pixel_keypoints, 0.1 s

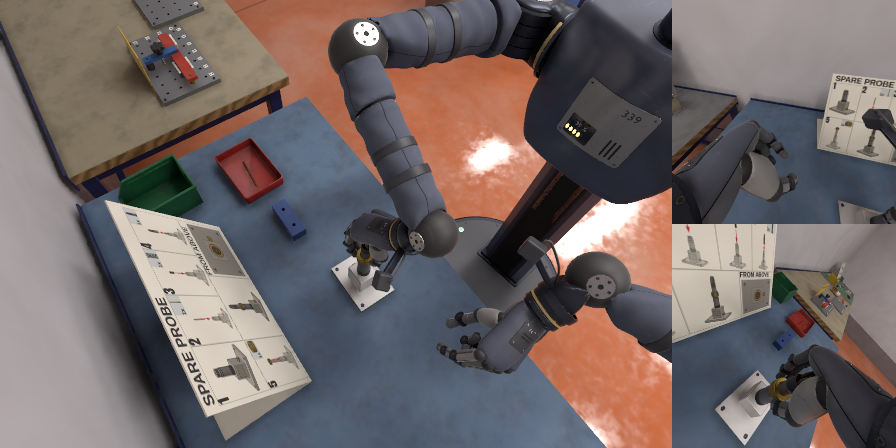R 57 61 834, 1 48 87, -77 -55 31, 25, tips 15 26 124, 23 66 125, 7 67 125, -10 43 56, -22 42 51. L 177 174 664, -54 14 83, 44 -80 42, 13, tips 15 -27 124, 15 -67 126, 7 -43 74, -10 -40 66, -21 -39 60. Base. Camera 1723, -1 -47 -88

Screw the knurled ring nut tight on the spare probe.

R532502499532555501524536499t501506499i500497499m500497499r500499500l501499500 L680675500615648501607681498t499499500i500500500m500500500r500500499l500500500 B500500500
